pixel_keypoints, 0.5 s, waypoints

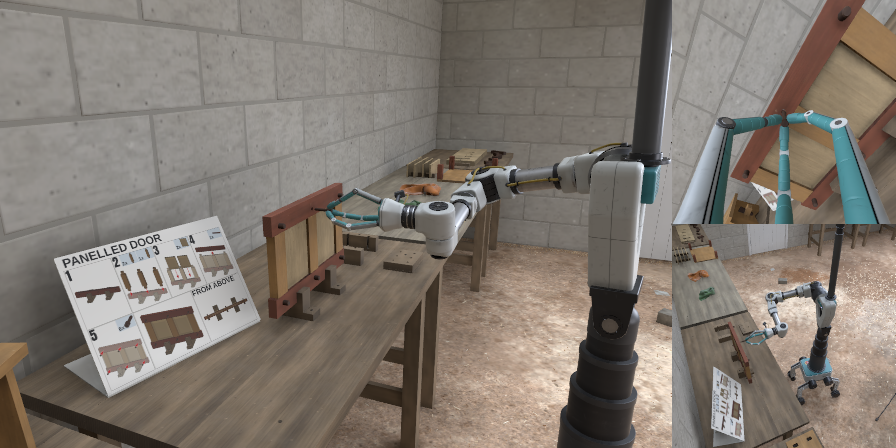R -13 -36 1358, -91 -8 40, 3 96 27, 7, tips 0 -9 198, 10 6 198, -8 5 198. Base. Camera 1439, 0 -96 -28

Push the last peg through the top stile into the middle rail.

R531482504489465502490490505t500520492i472482485m528484486 B500500500
